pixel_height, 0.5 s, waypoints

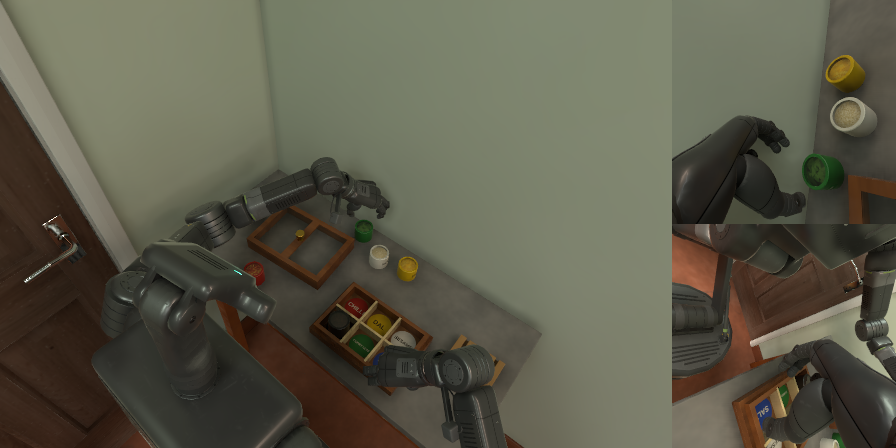R 126 936 369, 3 95 30, -99 0 10, 61, tips 15 8 124, 24 84 125, 6 85 126, -10 40 66, -22 39 60. L 91 968 856, 1 95 30, -100 2 -3, 61, tips 15 -9 124, 24 -85 126, 7 -84 125, -10 -40 66, -21 -39 60. Camera 1072, 1 76 64, 100 -1 0

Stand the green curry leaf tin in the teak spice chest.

R391378136500500500501t500500500i500500500m500500500r500500500l500500500 L364225048502502502501t500500500i500500500m500500500r500500500l500500500
